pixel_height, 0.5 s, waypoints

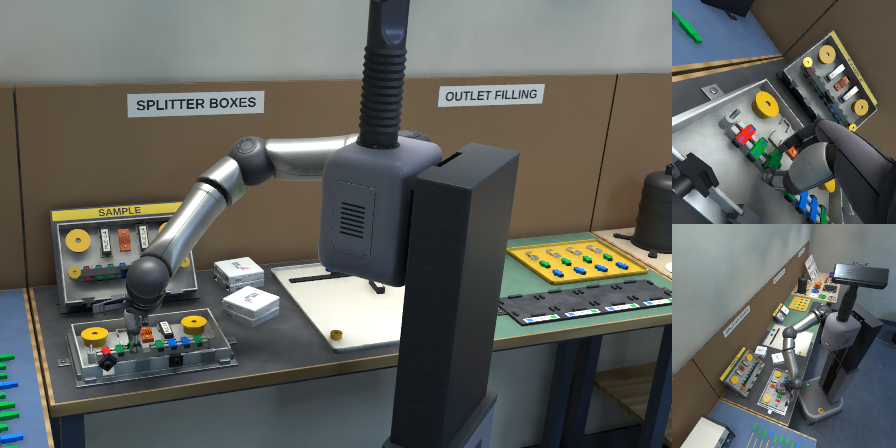R -325 815 1468, 0 100 2, -36 -2 93, 17, tips 13 19 105, 13 59 105, 6 38 53, -8 35 47. Base. Camera 857, 2 36 93, 100 -6 0

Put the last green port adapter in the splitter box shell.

R132342040500500500485t501514497i501487497m500500500r500500500 B500500500
